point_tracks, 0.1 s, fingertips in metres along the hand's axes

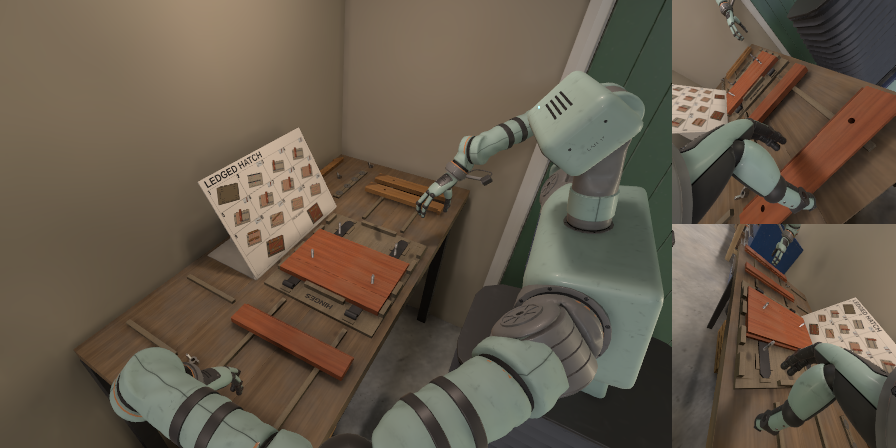R 288 -37 1041, -2 80 60, -95 18 -26, 64, tips 12 1 104, 18 77 105, 3 78 105. L -206 328 636, -8 85 51, -49 42 -77, 70, tips 13 2 104, 17 -81 106, 3 -81 105. Base. Camera 713, 1 -80 -60
0: (441.2, 174.3, 0.969)
1: (445.7, 208.0, 1.052)
2: (420.4, 212.8, 1.030)
3 thumb: (0.012, 0.001, 0.104)
4 index: (0.018, 0.077, 0.105)
5 middle: (0.003, 0.078, 0.105)
10: (213.1, 362.3, 0.574)
11: (200.2, 427.9, 0.601)
12: (237.6, 386.6, 0.670)
13 thumb: (0.013, 0.002, 0.104)
14 index: (0.017, -0.081, 0.106)
15 middle: (0.003, -0.081, 0.105)
base: (0.000, 0.000, 0.000)

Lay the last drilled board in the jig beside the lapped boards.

0: (441.1, 174.3, 0.969)
1: (445.6, 208.0, 1.052)
2: (420.3, 212.8, 1.030)
3 thumb: (0.013, 0.001, 0.104)
5 middle: (0.003, 0.079, 0.105)
10: (214.1, 365.1, 0.580)
11: (201.3, 429.9, 0.607)
12: (238.2, 388.9, 0.676)
